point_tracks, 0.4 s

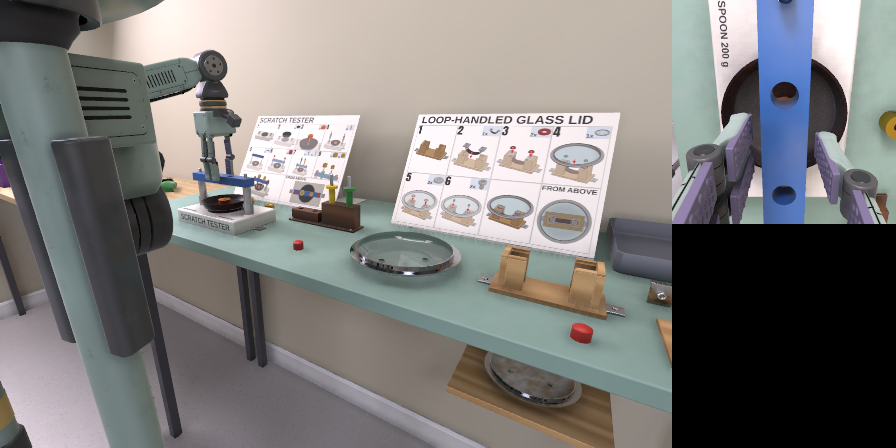R -295 -135 885, 1 95 31, 56 -27 78, 42. Base. Camera 274, -2 -95 -31
0: (214.3, 121.9, 0.848)
1: (210.0, 172.3, 0.861)
2: (229.7, 168.8, 0.909)
base: (0.000, 0.000, 0.000)

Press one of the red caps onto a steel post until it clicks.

0: (224.2, 107.8, 0.806)
1: (220.2, 160.9, 0.821)
2: (239.1, 158.0, 0.866)
